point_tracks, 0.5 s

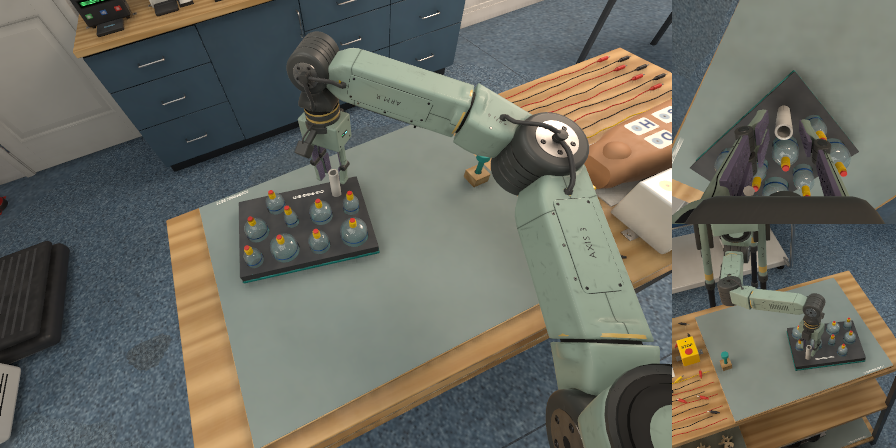R -6 -115 703, 11 56 82, 85 37 -37, 39. Base. Camera 624, -11 -56 -82
0: (324.3, 126.9, 0.605)
1: (320.8, 166.9, 0.714)
2: (343.7, 175.2, 0.692)
base: (0.000, 0.000, 0.000)

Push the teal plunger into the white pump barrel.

0: (351.7, 89.6, 0.547)
1: (341.7, 138.8, 0.658)
2: (370.8, 147.9, 0.633)
